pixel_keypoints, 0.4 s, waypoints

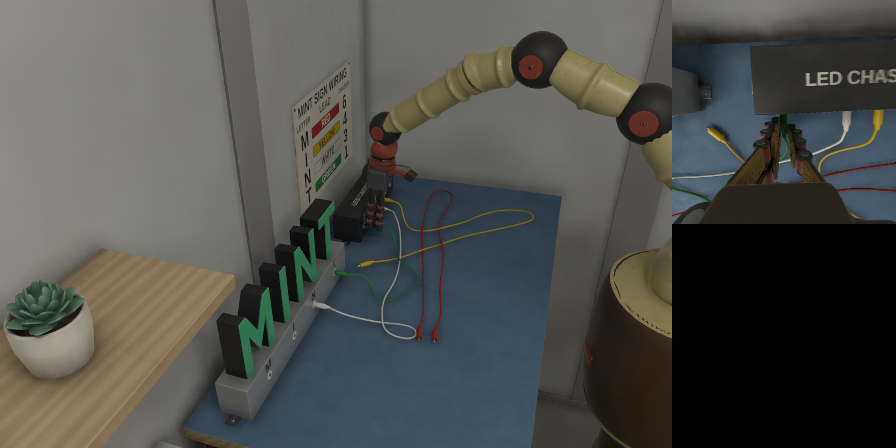R 109 -6 1631, -5 83 56, 35 -51 78, 10. Base. Camera 909, -4 -85 -52

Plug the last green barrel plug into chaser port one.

R539438502533497505535491500 B500500500
